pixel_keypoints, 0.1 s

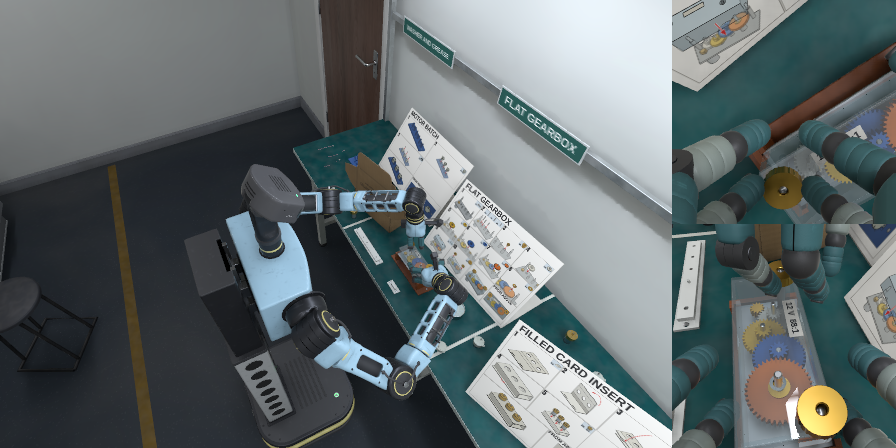R 303 149 1391, -19 -23 96, 96 -23 14, 72, tips 18 -44 131, 19 44 131, -19 33 132, -19 -35 132. L 291 69 1445, 18 65 74, -16 76 -63, 15, tips 19 16 131, 19 -15 131, -19 -19 132, -19 18 131. Base. Camera 1259, -4 -64 -76

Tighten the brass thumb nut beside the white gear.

R600581500573567500597558500t500500500i500500500m500487498r500513499 L578495500576533500580527492t500496499i500507497m500510496r500492497 B500500500
